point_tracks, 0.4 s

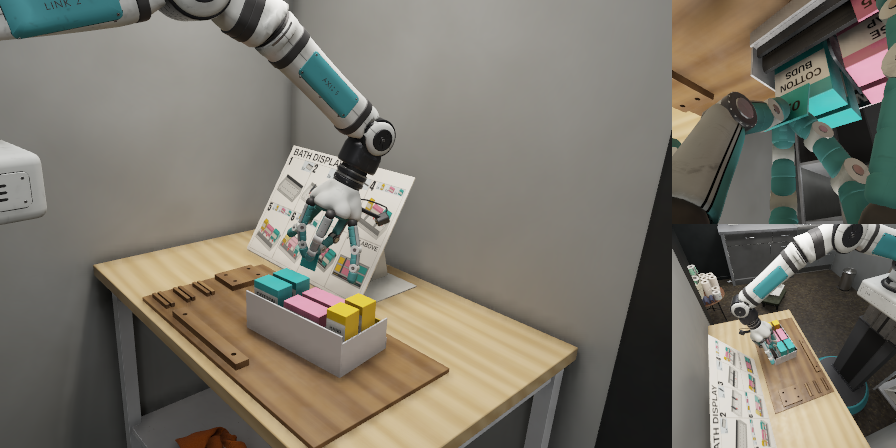R -47 55 1023, -45 88 16, -59 -16 -79, 1, tips 0 -7 145, 89 -29 145, 6 7 147, -6 7 147, -94 -30 144. Base. Camera 518, 4 -95 -32
0: (338.7, 196.6, 1.003)
1: (314.1, 252.3, 1.031)
2: (307.2, 251.1, 1.014)
3: (0.000, -0.007, 0.145)
4: (0.089, -0.029, 0.145)
5: (0.006, 0.007, 0.147)
6: (-0.006, 0.007, 0.147)
7: (-0.094, -0.030, 0.144)
base: (0.000, 0.000, 0.000)

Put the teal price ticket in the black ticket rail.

0: (337.5, 221.9, 1.020)
1: (313.1, 276.0, 1.047)
2: (306.7, 275.2, 1.031)
3: (0.000, -0.001, 0.143)
4: (0.090, -0.029, 0.145)
5: (0.001, 0.002, 0.143)
6: (-0.001, 0.002, 0.143)
7: (-0.100, -0.032, 0.139)
